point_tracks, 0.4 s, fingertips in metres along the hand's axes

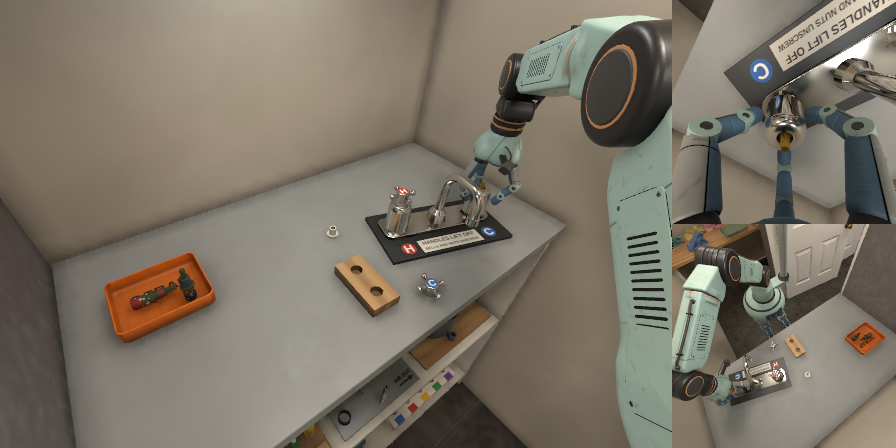R 329 -72 757, -5 76 64, -75 -46 48, 54, tips 0 -35 146, 31 18 146, -30 18 146. Base. Camera 490, 5 -76 -64
0: (498.6, 143.2, 0.680)
1: (495.2, 198.4, 0.739)
2: (464.0, 184.9, 0.775)
3 thumb: (0.000, -0.035, 0.146)
4 index: (0.031, 0.018, 0.146)
5 middle: (-0.030, 0.018, 0.146)
base: (0.000, 0.000, 0.000)

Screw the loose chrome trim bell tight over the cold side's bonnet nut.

0: (498.8, 143.1, 0.680)
1: (493.7, 192.3, 0.757)
2: (464.8, 190.6, 0.757)
3 thumb: (0.000, -0.031, 0.146)
4 index: (0.027, 0.016, 0.146)
5 middle: (-0.027, 0.016, 0.146)
